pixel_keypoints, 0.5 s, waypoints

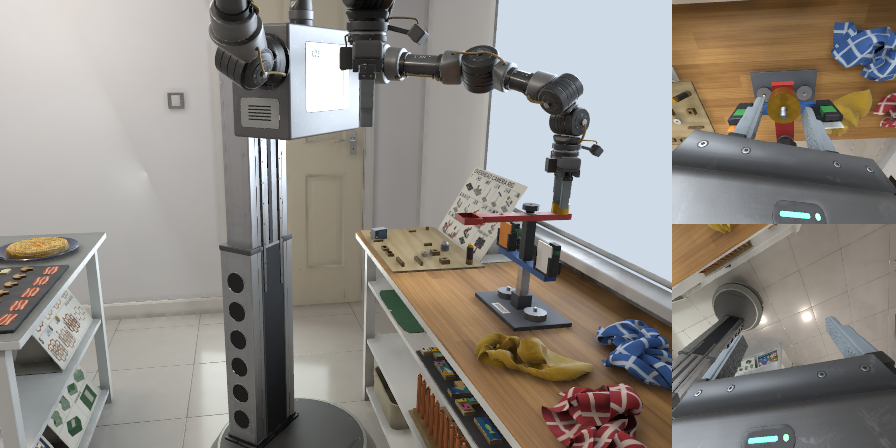R 51 -183 958, -1 97 26, -3 26 -97, 110. L 590 -60 1475, 0 97 25, -9 25 -96, 53. Base. Camera 629, 0 -97 -26

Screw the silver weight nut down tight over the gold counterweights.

R530229500 L710368523709439523702431522
